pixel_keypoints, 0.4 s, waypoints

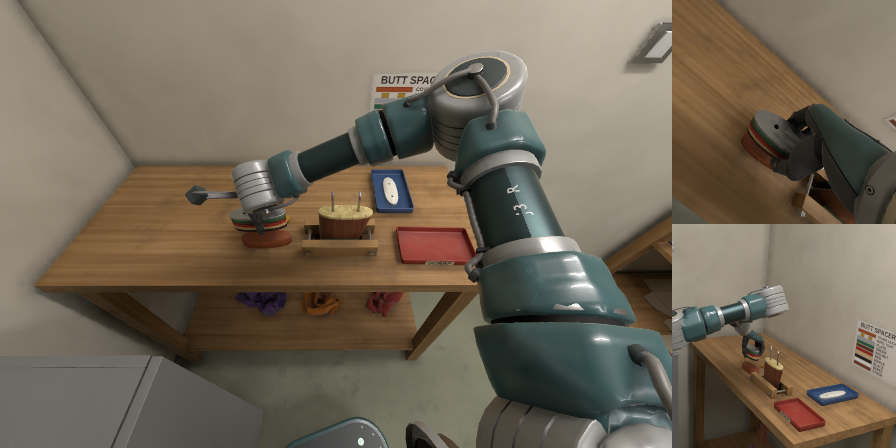R -184 -4 618, -11 67 73, -21 -74 64, 37, tips 15 21 124, 21 74 125, 3 72 125, -13 69 121, -27 69 110. Base. Head -18 48. Camera 1365, 1 -66 -75

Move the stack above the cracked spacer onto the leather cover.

R420445514426510521425492505t500519495i501491498m500493498r500497500l500501500 B500500500 E500500
